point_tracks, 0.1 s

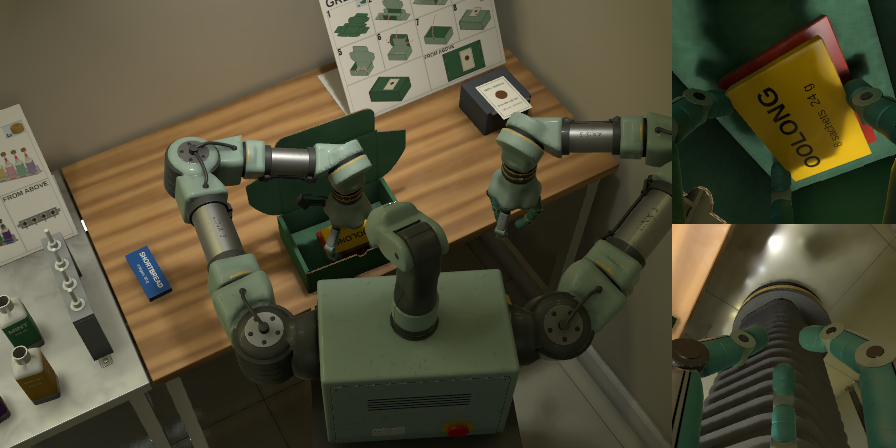R 326 -1 1624, 4 60 80, 54 66 -52, 28, tips 0 -22 147, 19 11 147, -19 11 147. L 28 32 1755, 4 60 80, -40 -72 57, 83, tips 0 55 148, 39 -25 146, -39 -26 146. Base. Camera 2262, -4 -60 -80
0: (515.0, 182.0, 1.529)
1: (499.0, 214.3, 1.637)
2: (515.2, 230.9, 1.612)
3: (0.000, -0.022, 0.147)
4: (0.019, 0.011, 0.147)
5: (-0.019, 0.011, 0.147)
10: (346.9, 202.3, 1.659)
11: (338.8, 220.5, 1.784)
12: (359.3, 257.3, 1.726)
13: (0.000, 0.055, 0.148)
14: (0.039, -0.025, 0.146)
15: (-0.039, -0.026, 0.146)
base: (0.000, 0.000, 0.000)

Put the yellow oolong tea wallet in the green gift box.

3: (0.000, -0.021, 0.147)
10: (346.9, 203.1, 1.660)
11: (340.5, 223.6, 1.781)
12: (357.7, 255.2, 1.732)
13: (0.000, 0.042, 0.148)
14: (0.036, -0.017, 0.145)
15: (-0.036, -0.017, 0.145)
